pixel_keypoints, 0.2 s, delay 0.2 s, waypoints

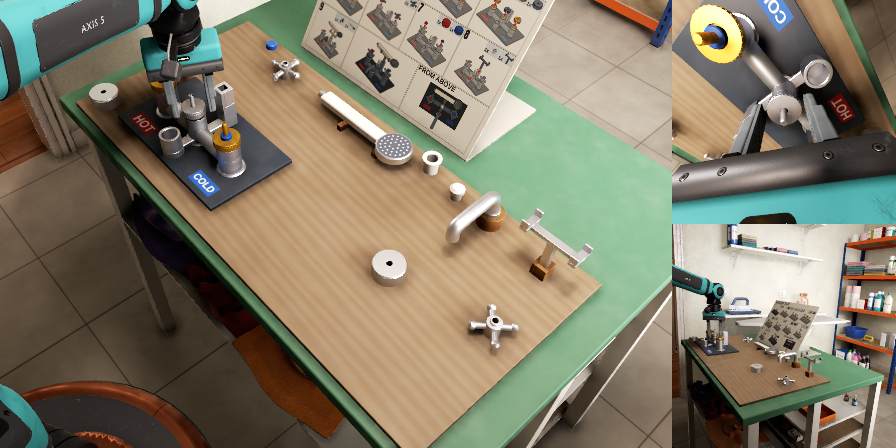R -226 -188 1052, 0 63 78, -96 21 -17, 46. Camera 790, 1 -63 -78

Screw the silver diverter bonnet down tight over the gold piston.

R344225500366302513348341486
